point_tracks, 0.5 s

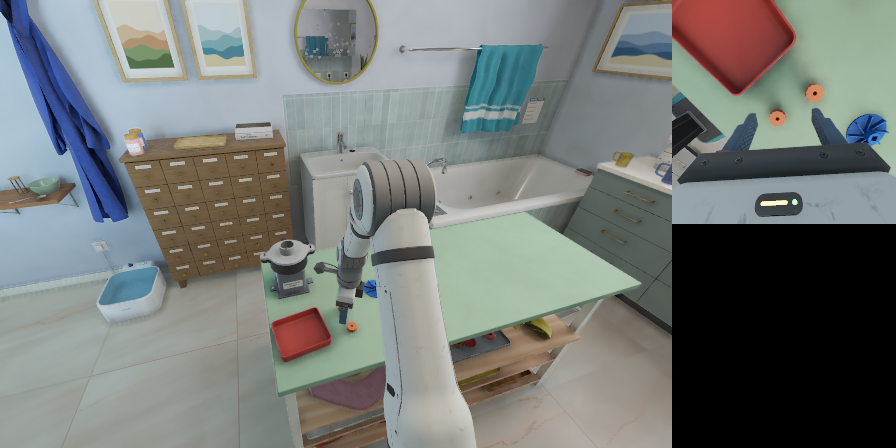R 28 257 876, -6 81 59, 19 -57 80, 76. Camera 1598, 0 -83 -55
0: (347.6, 280.2, 0.806)
1: (341.6, 320.6, 0.838)
2: (346.9, 295.3, 0.915)

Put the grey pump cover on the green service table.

0: (325.9, 253.6, 0.813)
1: (312.5, 289.6, 0.861)
2: (329.4, 269.2, 0.926)
